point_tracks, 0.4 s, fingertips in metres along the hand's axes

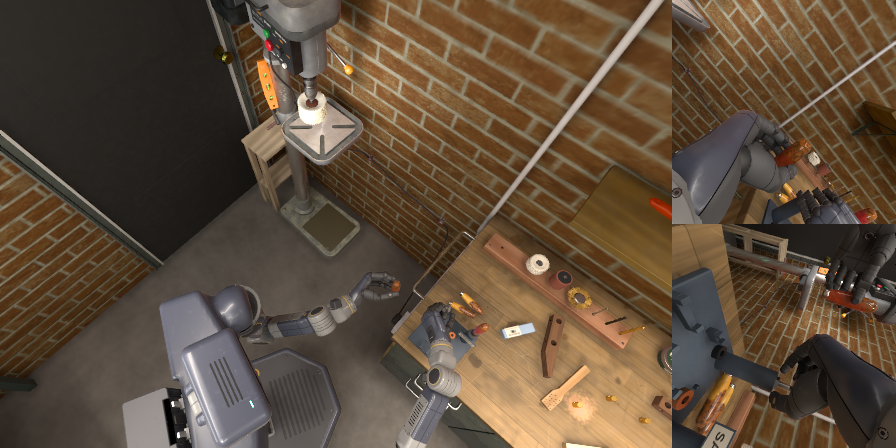R 336 267 1179, 67 -37 65, -68 -65 34, 17, tips 15 25 124, 15 69 125, 7 43 74, -10 40 66, -22 39 59. L 175 188 1144, 100 8 -4, -9 90 -43, 17, tips 15 -30 124, 22 -61 126, 4 -61 126, -13 -60 121, -28 -56 109. Base. Camera 1295, -1 -43 -90
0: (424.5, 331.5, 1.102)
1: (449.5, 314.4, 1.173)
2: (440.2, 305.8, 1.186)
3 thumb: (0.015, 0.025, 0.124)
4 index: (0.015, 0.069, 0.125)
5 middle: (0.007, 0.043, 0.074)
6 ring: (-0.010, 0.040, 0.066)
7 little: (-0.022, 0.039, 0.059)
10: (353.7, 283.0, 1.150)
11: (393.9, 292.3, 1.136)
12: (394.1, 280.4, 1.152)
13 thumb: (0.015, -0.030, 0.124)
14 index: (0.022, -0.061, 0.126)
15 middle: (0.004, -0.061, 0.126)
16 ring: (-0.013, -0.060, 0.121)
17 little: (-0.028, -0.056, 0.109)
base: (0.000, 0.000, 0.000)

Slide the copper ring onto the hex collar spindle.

0: (421.9, 345.4, 1.093)
1: (444.3, 327.1, 1.172)
2: (436.1, 319.7, 1.182)
3 thumb: (0.015, 0.027, 0.124)
4 index: (0.015, 0.067, 0.125)
5 middle: (0.007, 0.043, 0.075)
10: (353.7, 283.0, 1.150)
11: (393.9, 289.9, 1.139)
12: (394.1, 282.8, 1.149)
13 thumb: (0.019, -0.063, 0.110)
14 index: (0.020, -0.043, 0.119)
15 middle: (0.005, -0.051, 0.122)
16 ring: (-0.013, -0.056, 0.119)
